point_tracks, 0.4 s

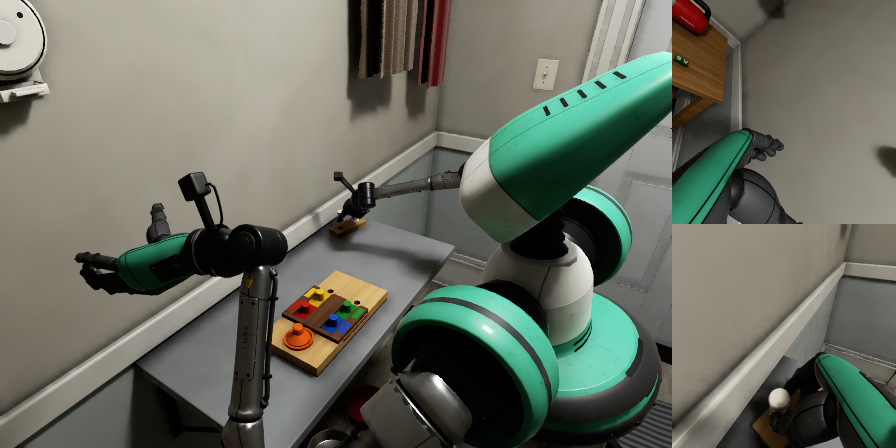R 19 -23 1461, -52 60 61, 41 -46 79, 4, tips 15 34 124, 16 62 125, 7 44 67, -10 40 59, -21 39 53. L -299 16 612, -66 -34 68, 69 -62 37, 96, tips 15 12 123, 21 -106 124, 4 -106 125, -13 -107 122, -28 -104 102. Base. Camera 771, -1 -87 -50
0: (360.4, 193.1, 1.387)
1: (339.1, 217.6, 1.451)
2: (341.9, 214.4, 1.470)
3: (0.015, 0.034, 0.124)
4: (0.016, 0.062, 0.125)
5: (0.007, 0.044, 0.067)
6: (-0.010, 0.040, 0.059)
7: (-0.021, 0.039, 0.053)
10: (154.2, 269.0, 0.531)
11: (156.9, 208.9, 0.633)
12: (84.6, 261.0, 0.591)
13: (0.015, 0.012, 0.123)
14: (0.021, -0.106, 0.124)
15: (0.004, -0.106, 0.125)
16: (-0.013, -0.107, 0.122)
17: (-0.028, -0.104, 0.102)
base: (0.000, 0.000, 0.000)

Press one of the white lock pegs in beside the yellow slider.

0: (360.3, 192.0, 1.385)
1: (339.3, 216.4, 1.450)
2: (341.6, 213.8, 1.466)
3: (0.016, 0.045, 0.121)
4: (0.017, 0.052, 0.122)
5: (0.007, 0.044, 0.063)
6: (-0.011, 0.042, 0.057)
7: (-0.021, 0.040, 0.052)
10: (154.2, 269.2, 0.531)
11: (156.9, 209.1, 0.633)
12: (84.5, 261.2, 0.591)
